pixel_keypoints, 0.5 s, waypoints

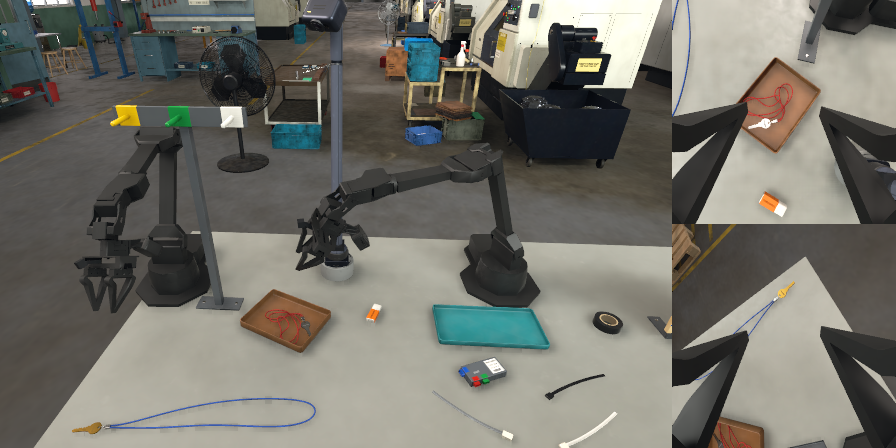R -471 168 832, 1 100 -8, -84 5 55, 66. L -83 82 965, -54 73 42, -7 -54 84, 66. Camera 747, -1 -86 -50

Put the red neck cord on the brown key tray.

R273533500 L492495500
